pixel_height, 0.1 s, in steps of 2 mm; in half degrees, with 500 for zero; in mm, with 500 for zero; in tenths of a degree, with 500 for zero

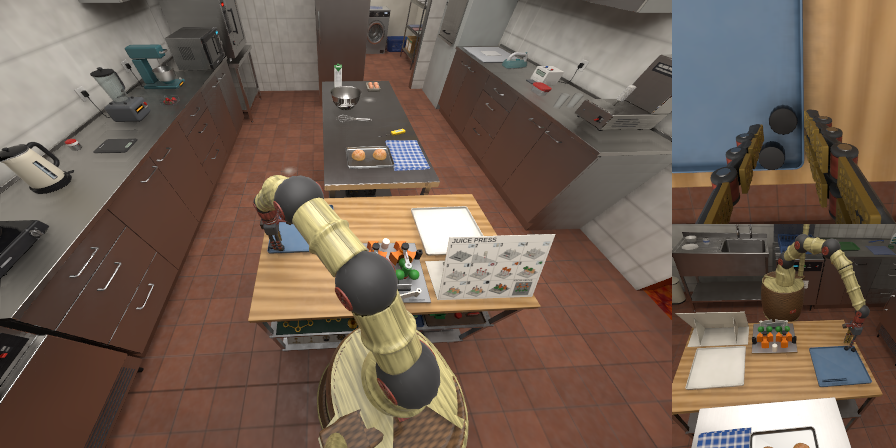R -272 904 609, 0 100 1, 5 1 -100, 41. Base. Camera 1792, 0 78 63, 100 0 0

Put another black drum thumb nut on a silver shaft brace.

R278242441 B500500500
